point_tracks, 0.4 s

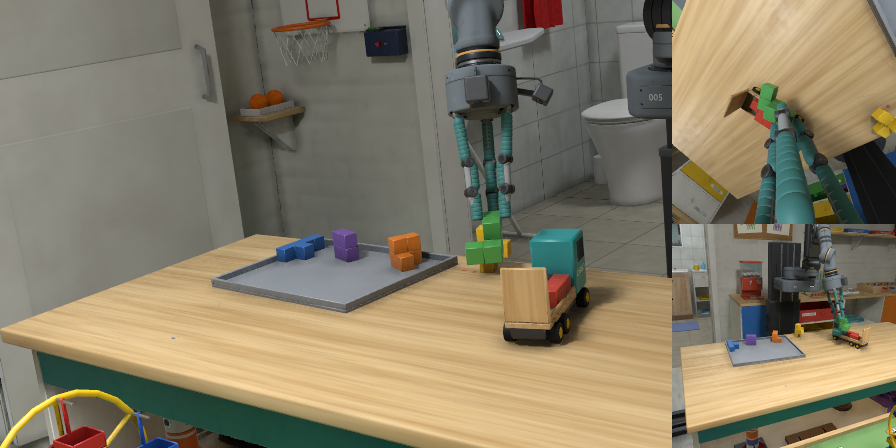R 219 -20 1574, 8 99 -6, -72 10 69, 29. Base. Camera 533, -12 -96 -23
0: (483.6, 124.6, 1.582)
1: (505.1, 207.2, 1.557)
2: (476.9, 211.0, 1.591)
base: (0.000, 0.000, 0.000)

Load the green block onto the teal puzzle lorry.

0: (544.0, 145.6, 1.525)
1: (553.4, 231.8, 1.492)
2: (532.6, 234.3, 1.526)
